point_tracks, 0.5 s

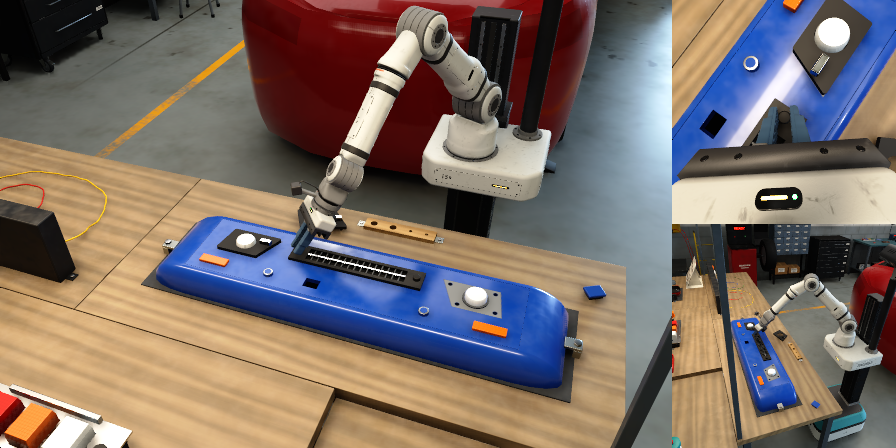R -93 55 1484, -51 77 39, -30 -58 75, 16. Base. Camera 1060, -2 -79 -62
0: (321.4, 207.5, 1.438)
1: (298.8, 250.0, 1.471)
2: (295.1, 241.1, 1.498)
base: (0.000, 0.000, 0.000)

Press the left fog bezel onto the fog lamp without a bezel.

0: (322.0, 202.5, 1.433)
1: (302.5, 253.1, 1.443)
2: (292.5, 228.8, 1.517)
